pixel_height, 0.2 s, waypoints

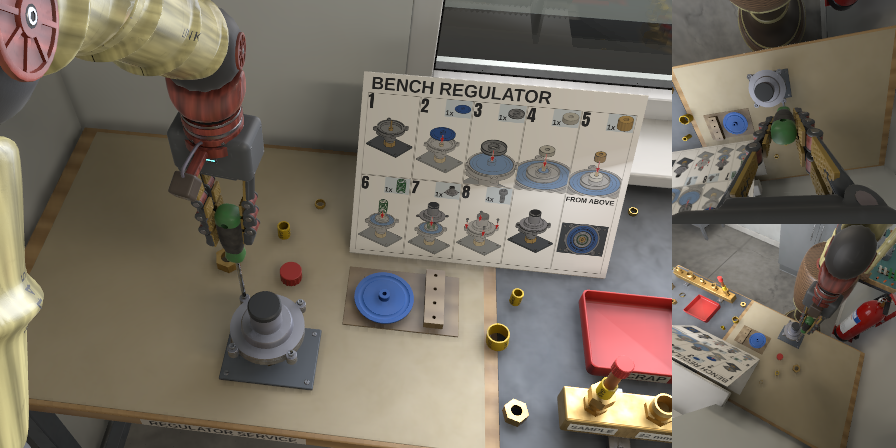R -127 692 534, 0 100 0, -97 -1 24, 30. Camera 950, 0 79 61, 100 -1 0

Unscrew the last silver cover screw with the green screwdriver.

R231226257501436500491
